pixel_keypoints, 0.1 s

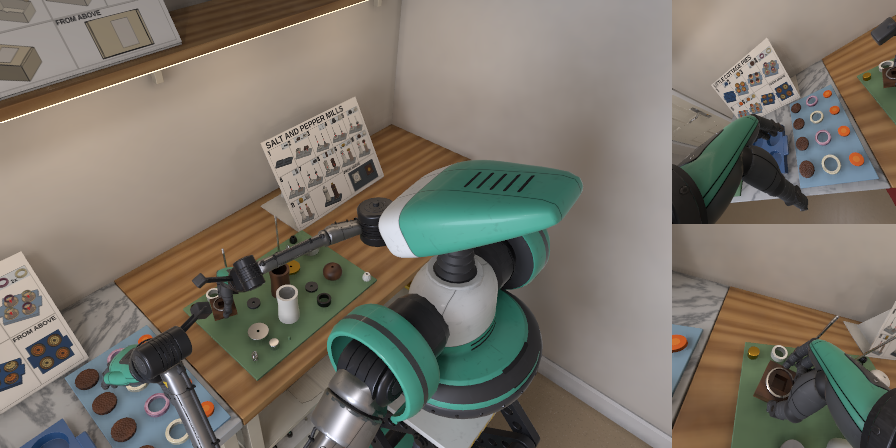R -286 200 1249, -23 79 56, -37 -60 70, 35, tips 15 11 125, 14 78 125, 6 44 66, -10 41 58, -21 40 54. L -335 291 885, 0 76 66, 88 31 -35, 96, tips 15 12 123, 21 -106 124, 4 -106 125, -13 -107 122, -28 -104 102. Base. Camera 1037, 0 -76 -65

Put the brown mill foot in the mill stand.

R392563500389624505386607496t501523497i503478496m500500497r500501499l500501498 L296680500 B500500500
